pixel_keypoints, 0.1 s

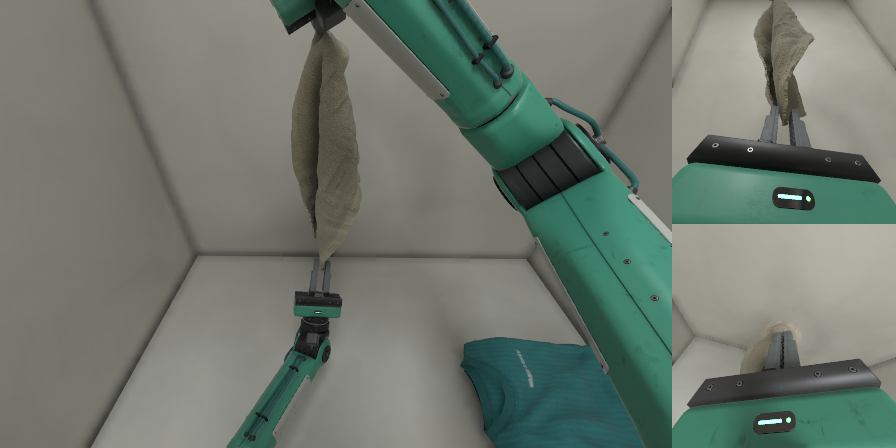R -22 -299 427, 1 -20 98, 87 -49 -11, 3. L -34 101 698, 12 -99 -5, 98 11 19, 16. Base. Head 0 38. Camera 1664, 0 -79 -62

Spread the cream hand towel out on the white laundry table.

R478128500478204500491191500 L479633501491561500479560502 B500500500 E500500
